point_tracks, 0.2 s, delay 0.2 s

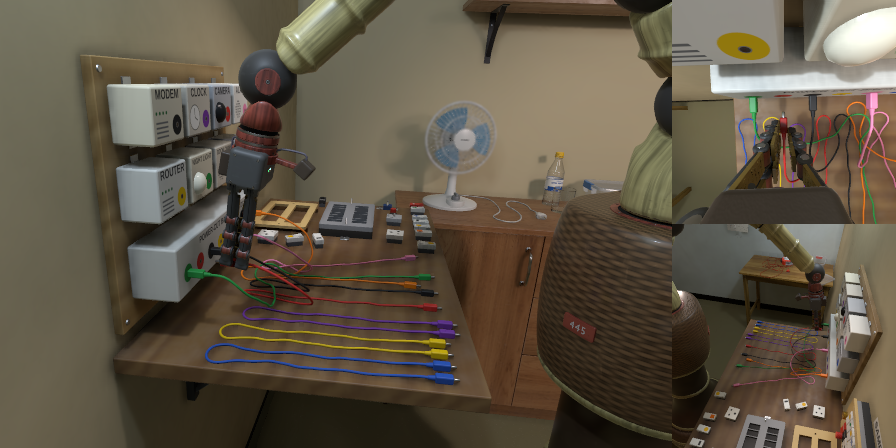R -161 48 726, -23 92 33, 10 -31 94, 11. Base. Camera 405, 4 -95 -31
0: (248.6, 183.1, 0.687)
1: (233.4, 256.3, 0.712)
2: (239.2, 249.2, 0.740)
base: (0.000, 0.000, 0.000)

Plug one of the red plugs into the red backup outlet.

0: (245.6, 183.6, 0.688)
1: (231.3, 255.3, 0.718)
2: (235.1, 250.7, 0.737)
